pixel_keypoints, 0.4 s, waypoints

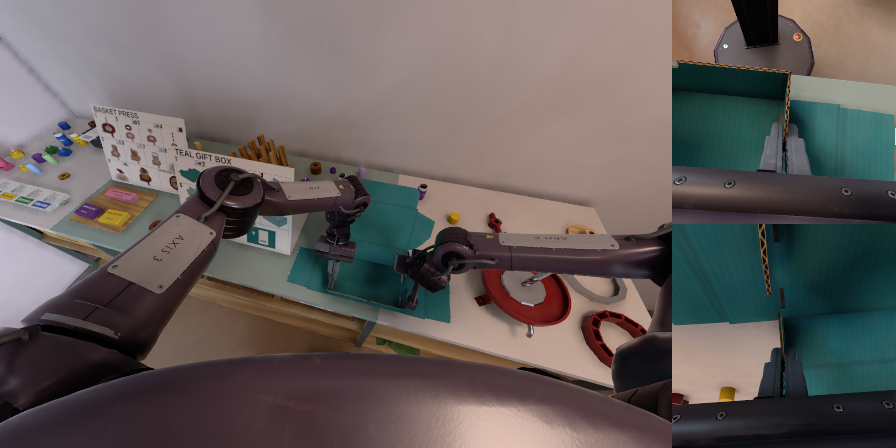R 224 121 682, 12 9 99, -97 -20 14, 2. L -11 158 692, -11 89 44, -97 -19 14, 3. Base. Head 0 54. Camera 700, 0 -58 -81

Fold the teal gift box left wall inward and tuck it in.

R578584502572566503568564501 L500533505494576522498578524 B500500500 E499500
